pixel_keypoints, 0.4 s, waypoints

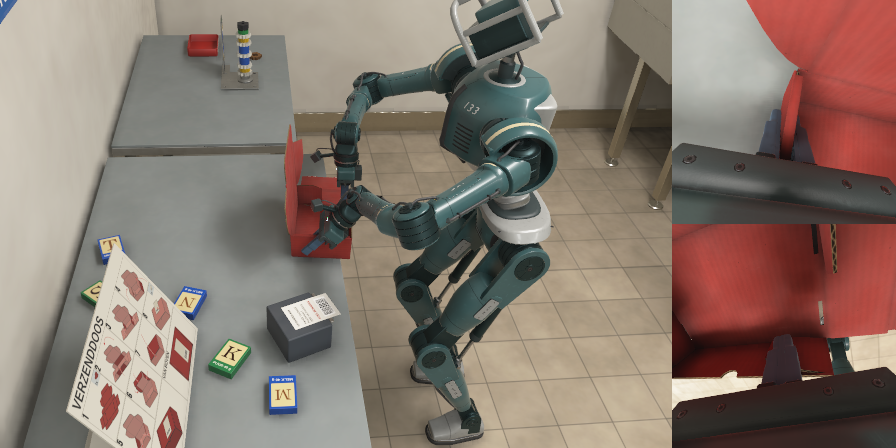R 23 -58 1937, -3 89 45, -1 -45 89, 0. L -76 63 1802, -67 58 46, 2 -61 79, 9. Base. Camera 1985, 4 -79 -61

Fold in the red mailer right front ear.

R497372500496436493496432497 L501500504471536502470543505 B500500500
